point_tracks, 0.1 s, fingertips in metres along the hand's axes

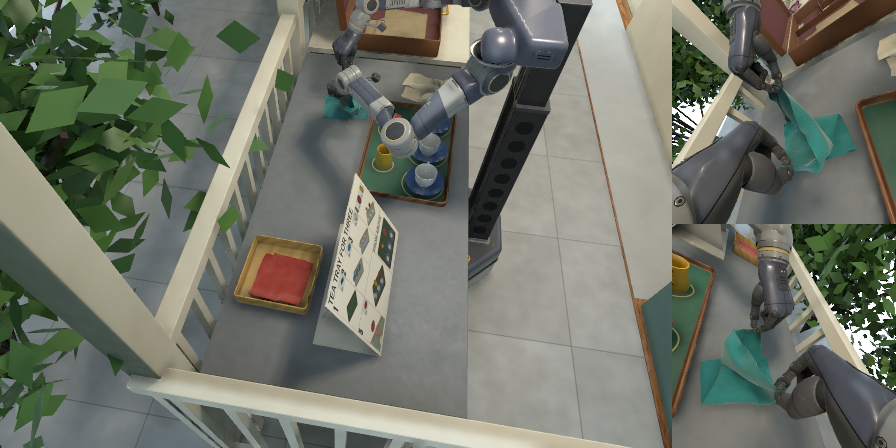R 39 -595 1776, -1 58 81, -71 57 -42, 0, tips 15 40 123, 18 51 124, 7 45 63, -10 43 55, -22 42 50. L 24 -447 1723, -2 54 84, 27 81 -52, 0, tips 16 -40 123, 16 -55 124, 7 -45 63, -10 -43 56, -22 -42 51. Base. Camera 1270, 0 -57 -82
0: (346.4, 38.3, 1.678)
1: (347.1, 65.7, 1.780)
2: (343.5, 67.9, 1.772)
3 thumb: (0.015, 0.040, 0.123)
4 index: (0.018, 0.051, 0.124)
5 middle: (0.007, 0.045, 0.063)
6 ring: (-0.010, 0.043, 0.055)
7 little: (-0.022, 0.042, 0.050)
10: (342.7, 75.8, 1.622)
11: (342.3, 103.8, 1.718)
12: (340.8, 100.2, 1.728)
13 thumb: (0.016, -0.040, 0.123)
14 index: (0.016, -0.055, 0.124)
15 middle: (0.007, -0.045, 0.063)
16 ring: (-0.010, -0.043, 0.056)
17 little: (-0.022, -0.042, 0.051)
base: (0.000, 0.000, 0.000)

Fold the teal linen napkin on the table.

0: (346.4, 38.0, 1.677)
1: (347.3, 65.2, 1.779)
2: (343.6, 67.5, 1.771)
3 thumb: (0.016, 0.045, 0.121)
4 index: (0.018, 0.047, 0.122)
5 middle: (0.006, 0.045, 0.063)
6 ring: (-0.010, 0.043, 0.056)
10: (342.5, 74.9, 1.620)
11: (342.3, 103.3, 1.715)
12: (340.8, 99.7, 1.725)
13 thumb: (0.016, -0.046, 0.121)
14 index: (0.017, -0.049, 0.122)
